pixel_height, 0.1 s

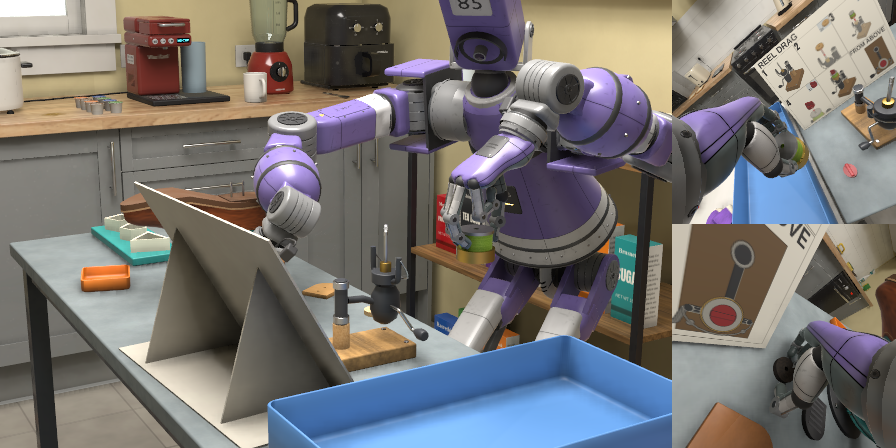R -174 578 1647, 1 99 17, -100 0 6, 30, tips 16 16 107, 16 78 107, 6 44 74, -10 40 66. L 187 345 1320, 0 100 0, 87 0 49, 36, tips 14 -19 124, 24 -70 125, 6 -70 126, -10 -44 56. Base. Camera 575, 0 24 97, 100 0 0

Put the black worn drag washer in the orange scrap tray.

R235318000500500500496t501505499i500495500m501500500r500500500 L475233231500500500485t501483497i499508498m500508498r500500500 B500500500
